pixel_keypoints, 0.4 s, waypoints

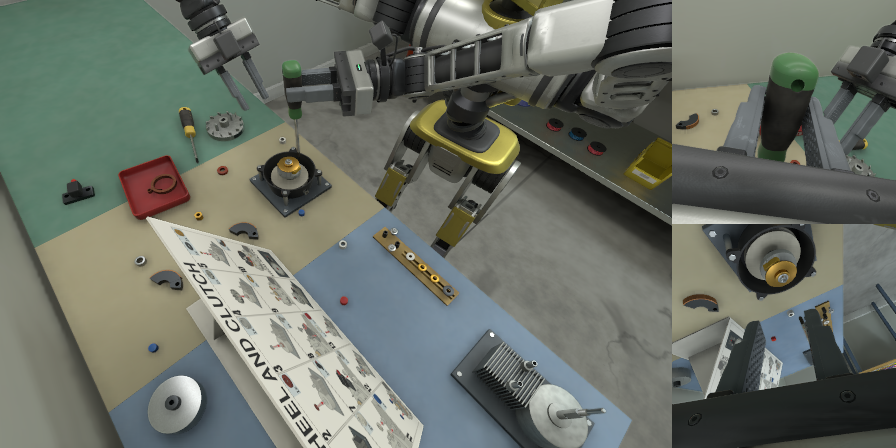R -162 -245 632, 41 75 51, 80 -57 19, 34. L -69 -222 527, -99 11 -6, -13 -83 55, 31. Base. Camera 594, 5 -55 -83

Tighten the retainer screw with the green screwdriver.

R380215500405322500428301499 L513283562444289540446300574 B500500500
